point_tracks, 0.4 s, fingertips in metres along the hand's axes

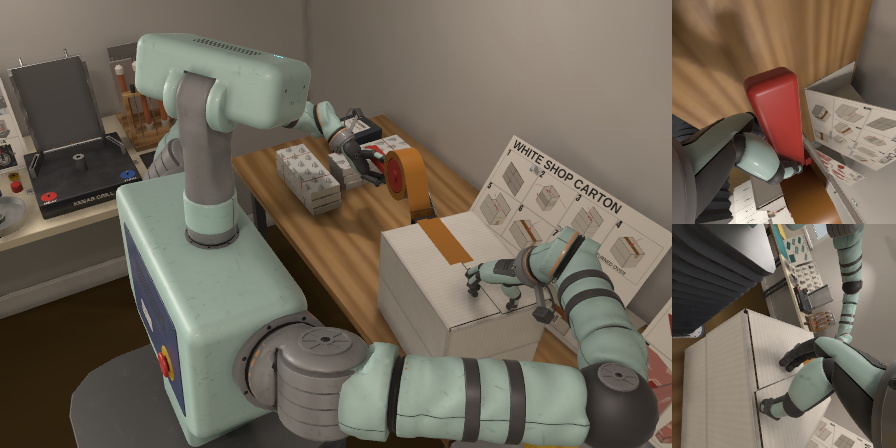R 270 127 1057, 12 60 79, -84 -37 41, 50, tips 12 8 104, 17 70 105, 3 72 105. L 119 -124 1392, 78 23 -58, -8 -89 -46, 16, tips 14 -24 104, 18 -52 105, 5 -53 104. Base. Camera 997, 0 -77 -64
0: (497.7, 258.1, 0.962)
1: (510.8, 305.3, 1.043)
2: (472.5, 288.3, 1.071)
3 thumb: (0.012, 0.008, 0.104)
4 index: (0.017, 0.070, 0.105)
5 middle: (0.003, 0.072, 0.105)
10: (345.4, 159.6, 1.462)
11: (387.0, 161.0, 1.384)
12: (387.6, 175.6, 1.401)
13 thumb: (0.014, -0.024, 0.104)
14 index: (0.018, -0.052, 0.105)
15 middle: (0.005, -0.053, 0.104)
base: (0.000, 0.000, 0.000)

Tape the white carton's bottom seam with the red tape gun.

0: (498.1, 260.2, 0.965)
1: (511.4, 307.2, 1.046)
2: (472.6, 289.9, 1.075)
3 thumb: (0.013, 0.008, 0.104)
4 index: (0.017, 0.071, 0.105)
10: (344.7, 162.3, 1.472)
11: (386.0, 166.6, 1.398)
12: (386.4, 175.0, 1.407)
13 thumb: (0.021, -0.059, 0.086)
14 index: (0.016, -0.032, 0.096)
15 middle: (0.004, -0.040, 0.099)
